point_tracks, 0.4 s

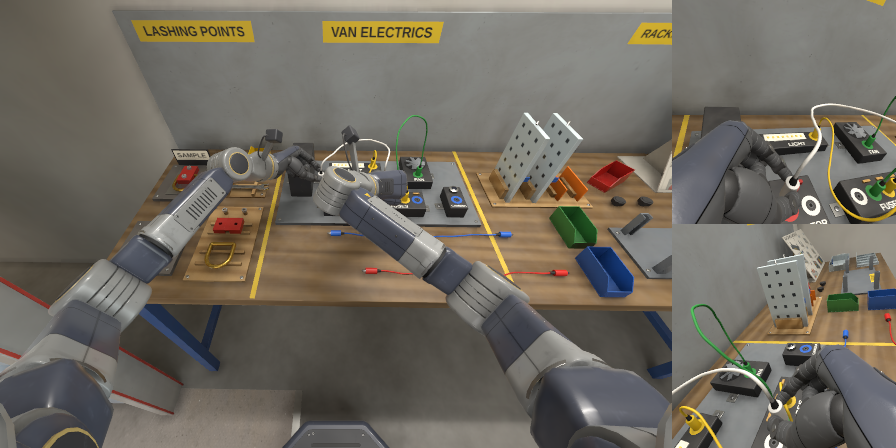R 120 -109 704, 3 -16 99, 100 -2 -4, 4, tips 15 33 124, 16 60 125, 6 44 64, -10 43 57, -22 41 52. L -45 -128 736, 77 40 50, 0 78 -62, 4, tips 15 -33 124, 16 -60 125, 7 -44 64, -10 -42 57, -22 -41 51. Base. Head 0 49. Camera 612, 0 -66 -75
0: (391.5, 179.2, 0.585)
1: (378.7, 179.0, 0.704)
2: (388.4, 178.7, 0.703)
3: (0.015, 0.033, 0.124)
4: (0.016, 0.060, 0.125)
5: (0.006, 0.044, 0.064)
6: (-0.010, 0.043, 0.057)
7: (-0.022, 0.041, 0.052)
10: (277.5, 148.9, 0.676)
11: (317.6, 176.7, 0.729)
12: (317.9, 170.5, 0.743)
13: (0.015, -0.033, 0.124)
14: (0.016, -0.060, 0.125)
15: (0.007, -0.044, 0.064)
16: (-0.010, -0.042, 0.057)
17: (-0.022, -0.041, 0.051)
base: (0.000, 0.000, 0.000)
head: (0.000, 0.848)

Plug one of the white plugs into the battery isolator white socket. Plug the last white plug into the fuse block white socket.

0: (391.5, 179.1, 0.585)
1: (379.5, 178.8, 0.704)
2: (387.6, 178.6, 0.703)
3: (0.016, 0.038, 0.123)
4: (0.017, 0.055, 0.123)
6: (-0.011, 0.042, 0.057)
7: (-0.021, 0.041, 0.052)
10: (247.7, 137.1, 0.641)
11: (292.1, 166.8, 0.694)
12: (292.9, 161.5, 0.707)
13: (0.016, -0.040, 0.122)
14: (0.017, -0.053, 0.123)
16: (-0.011, -0.043, 0.057)
17: (-0.021, -0.041, 0.051)
head: (0.001, 0.848)
